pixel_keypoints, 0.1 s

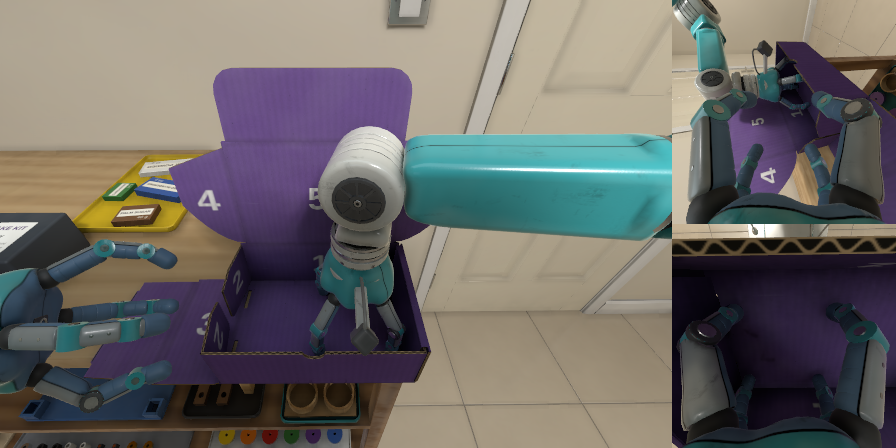R 25 123 374, 0 76 65, -70 -46 54, 107, tips 0 -61 123, 62 0 122, 0 60 123, -61 0 123. L -155 79 244, 90 3 44, 3 99 -13, 78, tips 0 46 123, 45 0 123, 0 -45 123, -45 0 123. Base. Head 0 40. Camera 350, 0 -76 -64

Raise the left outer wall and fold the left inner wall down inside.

R521550515551683518489605499t500501500i494500502m500496501r500500501 L079804328259794442250601441t500502500i502500500m500496500r497500500 B500500500
